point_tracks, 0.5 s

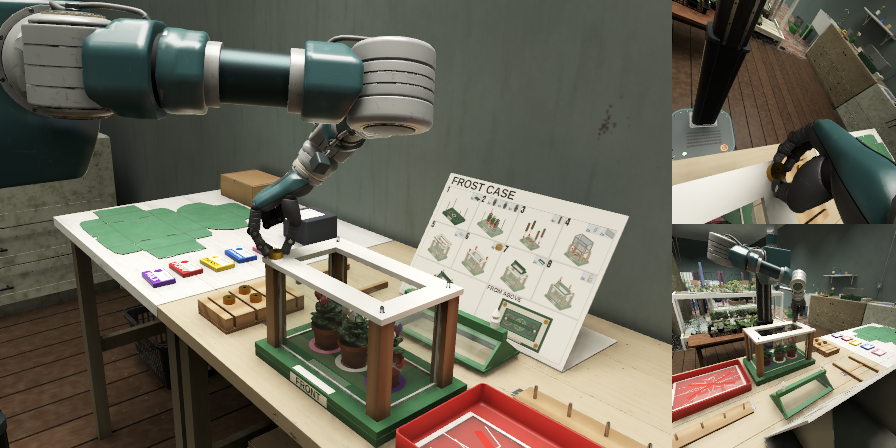R -105 41 1025, -1 95 31, -100 -2 5, 16, tips 12 30 124, 24 62 125, 5 60 125, -10 43 56, -22 42 51. Base. Camera 565, 1 -95 -30
0: (272.5, 179.3, 0.989)
1: (284.6, 247.0, 1.025)
2: (264.2, 246.5, 1.026)
3: (0.012, 0.030, 0.124)
4: (0.024, 0.062, 0.125)
5: (0.005, 0.060, 0.125)
6: (-0.010, 0.043, 0.056)
7: (-0.022, 0.042, 0.051)
base: (0.000, 0.000, 0.000)

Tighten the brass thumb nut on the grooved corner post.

0: (272.2, 177.8, 0.987)
1: (284.7, 245.8, 1.022)
2: (263.6, 244.9, 1.026)
3: (0.012, 0.029, 0.124)
4: (0.024, 0.064, 0.125)
5: (0.005, 0.061, 0.125)
7: (-0.021, 0.041, 0.051)
